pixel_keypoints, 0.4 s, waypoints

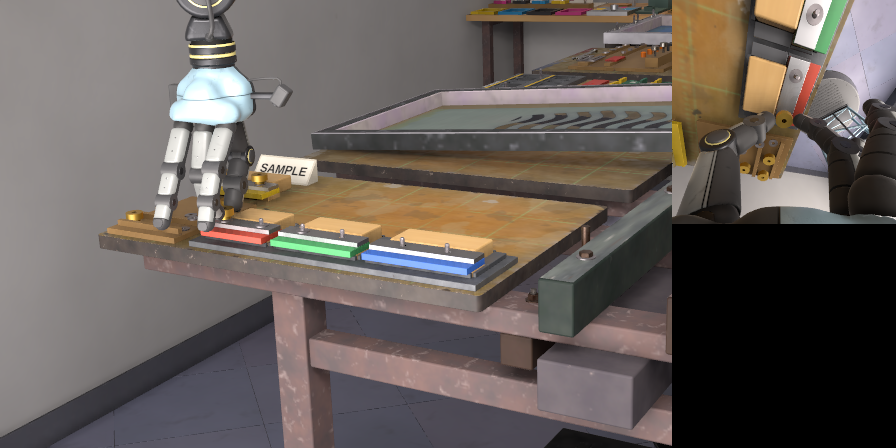R -146 -32 1465, 5 96 26, -36 26 -89, 24, tips 0 -24 176, 30 108 169, 0 23 179, -30 109 170. Base. Camera 431, -6 -96 -28

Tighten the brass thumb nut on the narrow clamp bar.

R378327499381457500394466499t500498499i500513491m500503500r500509493 B500500500
